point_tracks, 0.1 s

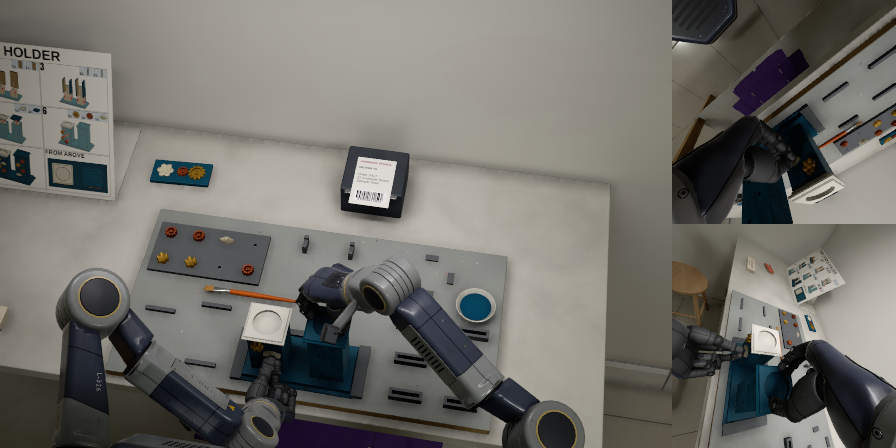R -16 156 1656, 2 58 82, -76 -52 39, 41, tips 15 19 124, 24 76 125, 7 76 126, -10 40 66, -21 39 59. L -110 236 1709, 16 -75 64, 1 -65 -76, 0, tips 14 -43 124, 23 -49 125, 6 -50 124, -10 -43 56, -22 -42 51. Base. Camera 1621, -2 -58 -81
0: (323.6, 279.9, 1.558)
1: (339.8, 329.9, 1.644)
2: (311.2, 308.7, 1.668)
3: (0.015, 0.019, 0.124)
4: (0.024, 0.076, 0.125)
5: (0.007, 0.076, 0.126)
6: (-0.010, 0.040, 0.066)
7: (-0.021, 0.039, 0.059)
10: (254.3, 426.6, 1.632)
11: (269.3, 360.4, 1.701)
12: (269.8, 366.9, 1.716)
13: (0.014, -0.043, 0.124)
14: (0.023, -0.049, 0.125)
15: (0.006, -0.050, 0.124)
16: (-0.010, -0.043, 0.056)
17: (-0.022, -0.042, 0.051)
base: (0.000, 0.000, 0.000)

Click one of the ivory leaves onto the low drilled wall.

0: (324.9, 283.3, 1.566)
1: (343.5, 335.1, 1.649)
2: (310.4, 310.8, 1.677)
3: (0.015, 0.011, 0.125)
4: (0.024, 0.075, 0.125)
5: (0.007, 0.078, 0.127)
10: (255.1, 426.1, 1.632)
11: (270.0, 359.8, 1.701)
12: (270.5, 366.2, 1.716)
13: (0.017, -0.055, 0.118)
14: (0.021, -0.043, 0.122)
15: (0.005, -0.045, 0.121)
17: (-0.021, -0.041, 0.052)
